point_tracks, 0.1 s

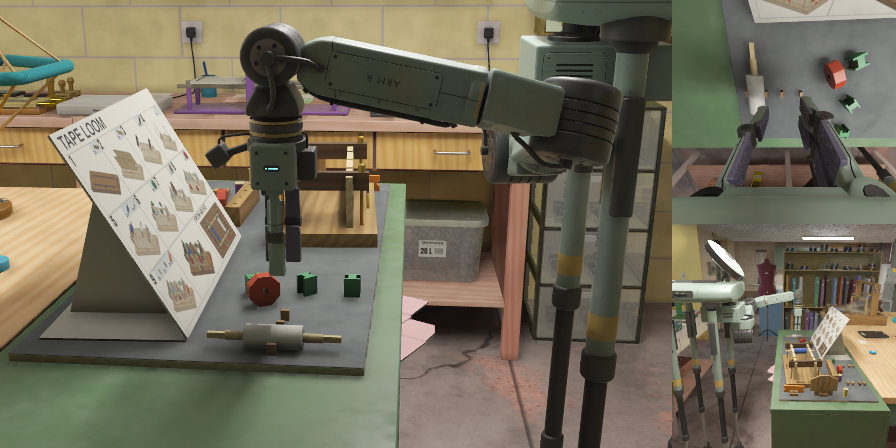R -70 38 1000, 1 95 31, 9 -31 95, 39. Base. Camera 1306, 0 -96 -29
0: (276.3, 159.4, 0.963)
1: (275.6, 261.5, 0.972)
2: (282.9, 245.3, 1.028)
base: (0.000, 0.000, 0.000)

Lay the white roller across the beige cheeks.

0: (270.2, 182.4, 0.935)
1: (269.1, 287.5, 0.943)
2: (277.3, 269.7, 0.999)
